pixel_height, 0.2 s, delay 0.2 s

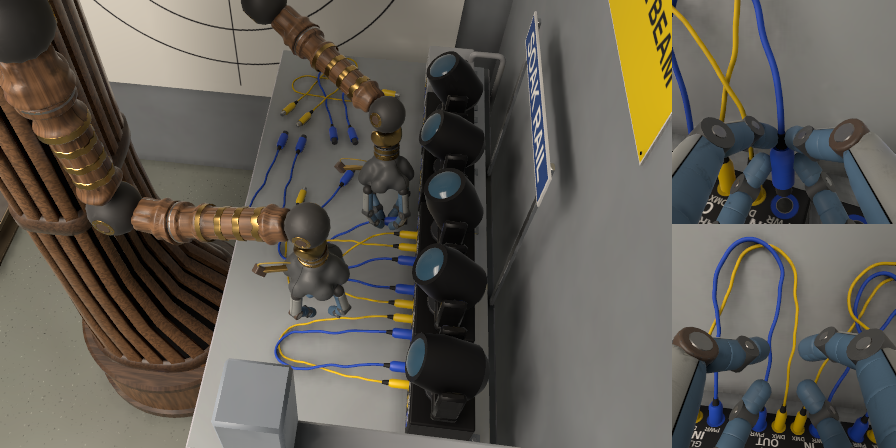R -11 1232 653, 9 100 0, 66 -6 75, 43, tips 0 -31 179, 32 0 179, 1 31 179, -31 0 179. L 143 1320 927, 5 94 -35, -62 30 72, 21, tips 0 14 178, 18 -2 178, 2 -26 177, -23 2 177. Base. Camera 1391, 1 82 57, 100 -2 0

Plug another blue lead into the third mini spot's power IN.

R321299159500500500501t500501499i500501500m500500500r500500500 L388218069499501498485t500492495i487502493m498512494r511498495 B500500500
